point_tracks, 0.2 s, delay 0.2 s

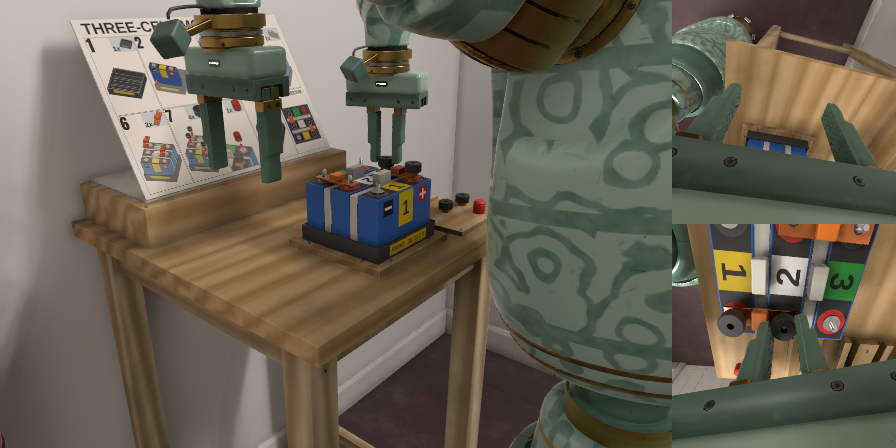R 76 -106 828, 2 93 37, -92 -13 38, 23. L -100 -65 593, 3 93 36, -74 -22 63, 80. Base. Camera 336, -2 -93 -36
0: (386.1, 71.1, 0.785)
1: (398.8, 154.2, 0.820)
2: (371.9, 151.9, 0.837)
10: (231.6, 46.3, 0.550)
11: (214.4, 156.0, 0.625)
12: (273.1, 170.0, 0.562)
base: (0.000, 0.000, 0.000)

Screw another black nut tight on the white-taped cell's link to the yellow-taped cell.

0: (386.3, 71.4, 0.784)
1: (391.8, 154.0, 0.824)
2: (379.2, 152.7, 0.833)
10: (231.9, 46.2, 0.550)
11: (214.6, 156.0, 0.625)
12: (273.4, 169.9, 0.561)
